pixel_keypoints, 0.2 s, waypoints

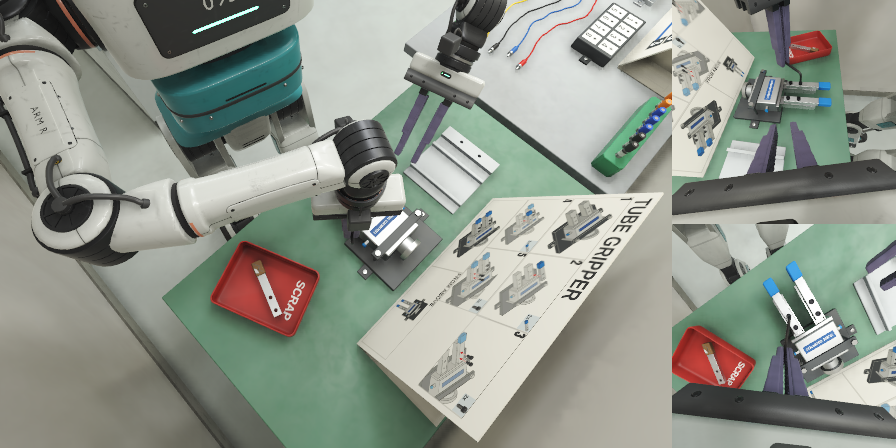R 27 11 649, -2 34 94, 100 -6 4, 4. L 141 -140 704, -35 80 49, -87 -48 15, 24. Base. Camera 703, 3 -34 -94

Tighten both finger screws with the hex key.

R512467500503506501513508499 L601303500 B500500500
